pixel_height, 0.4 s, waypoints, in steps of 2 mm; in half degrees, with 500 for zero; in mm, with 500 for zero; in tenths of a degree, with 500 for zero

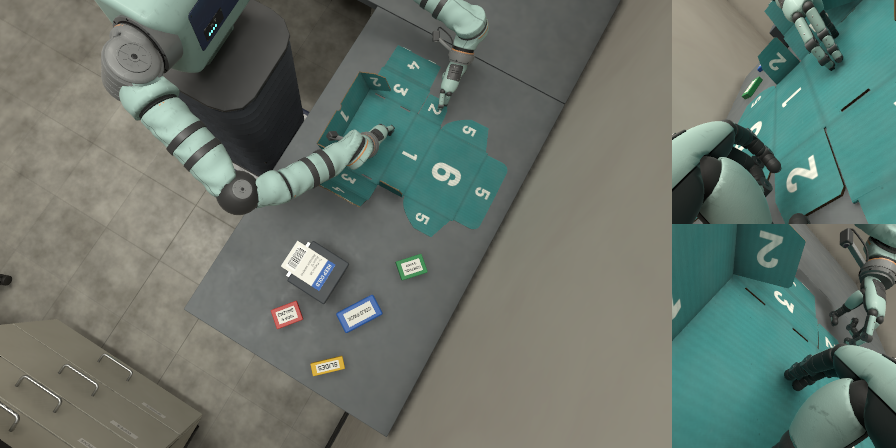R 104 1075 405, 4 100 2, 71 -4 70, 81, tips 13 -11 103, 17 90 104, 4 90 105. L 290 1072 529, -5 98 -20, 24 21 95, 26, tips 13 -13 91, 13 -66 92, 5 -37 63. Base. Camera 1888, 0 99 16, 100 0 0

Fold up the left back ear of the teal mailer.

R373144399499501504500t502506501i500499500m497504500 L438104401500500500499t500500500i500500500m500500501 B500500500
